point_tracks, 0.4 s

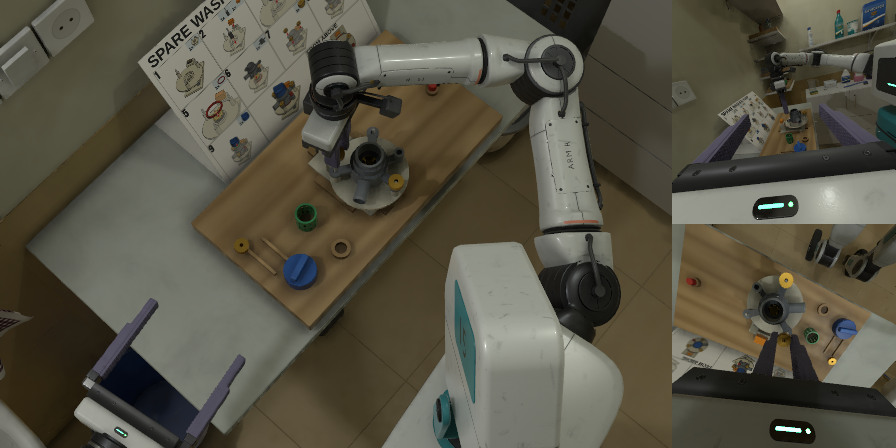R 1 -117 1454, 2 36 93, -43 85 -31, 24. L -188 149 1195, 52 -77 36, 85 52 -12, 128. Camera 1493, -2 -36 -93
0: (334.2, 115.6, 1.342)
1: (341.7, 139.2, 1.461)
2: (330.1, 161.7, 1.447)
10: (137.6, 413.0, 1.152)
11: (239.0, 366.0, 1.186)
12: (146.2, 306.2, 1.204)

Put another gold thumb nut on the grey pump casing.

0: (332.8, 124.9, 1.353)
1: (336.9, 153.5, 1.468)
2: (332.6, 164.1, 1.462)
10: (137.5, 412.6, 1.152)
11: (239.0, 365.8, 1.186)
12: (146.3, 305.8, 1.204)
